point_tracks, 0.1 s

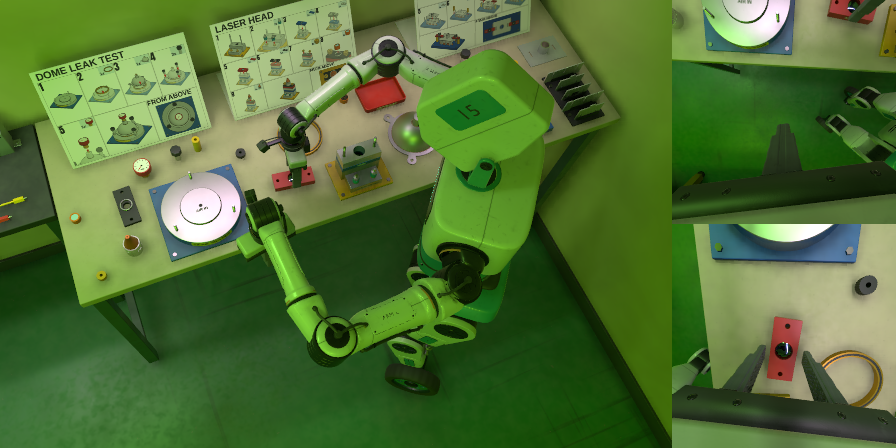R -123 -147 1845, -5 42 90, -26 -88 40, 65. L -164 89 1561, -5 42 91, 83 -48 27, 0. Base. Camera 2506, 5 -42 -91
0: (292.2, 150.5, 1.737)
1: (296.1, 184.8, 1.828)
2: (289.2, 160.1, 1.862)
10: (265.7, 239.7, 1.452)
11: (271.7, 257.0, 1.564)
12: (264.7, 261.0, 1.558)
base: (0.000, 0.000, 0.000)

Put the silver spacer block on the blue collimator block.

0: (292.1, 151.5, 1.741)
1: (296.0, 185.6, 1.832)
2: (289.1, 161.0, 1.866)
10: (265.8, 239.7, 1.452)
11: (271.7, 257.0, 1.564)
12: (264.7, 261.0, 1.558)
